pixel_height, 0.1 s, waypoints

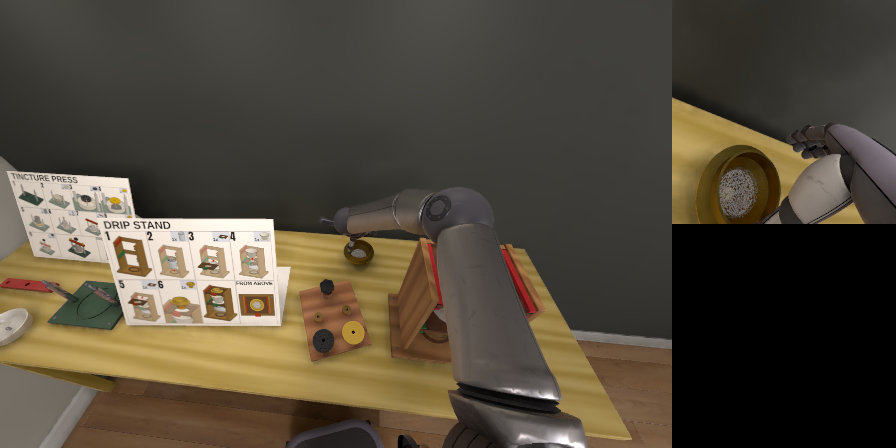R 78 601 506, 0 100 0, 62 0 79, 81, tips 13 -15 101, 17 94 102, 3 95 103, -10 95 99. Base. Head -11 46. Camera 698, 0 72 70, 100 0 0

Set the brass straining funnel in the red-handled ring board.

R359240095500501500500t500500500i500500500m500500500r500500500 B500500500 E505498
